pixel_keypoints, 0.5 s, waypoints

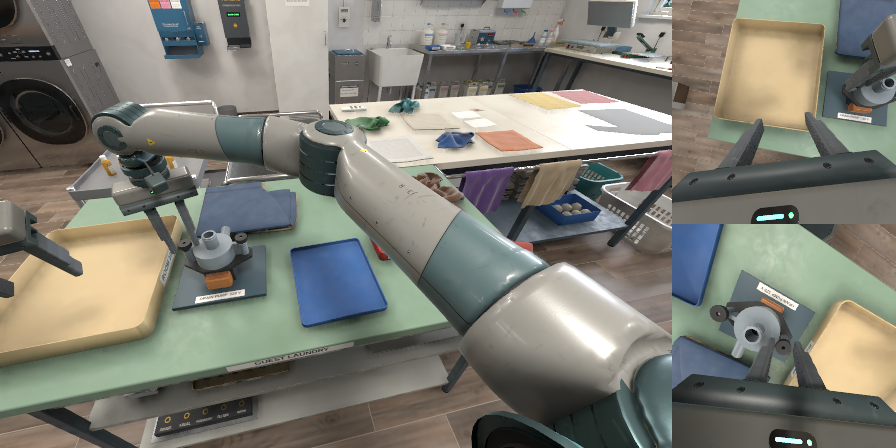R -341 43 616, 0 77 64, -85 34 -40, 35. L -474 86 441, -20 47 86, 88 -31 37, 77. Base. Head -25 40. Camera 560, 0 -77 -64

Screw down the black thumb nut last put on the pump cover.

R326461501352524491343531510 L141534499 B500500500
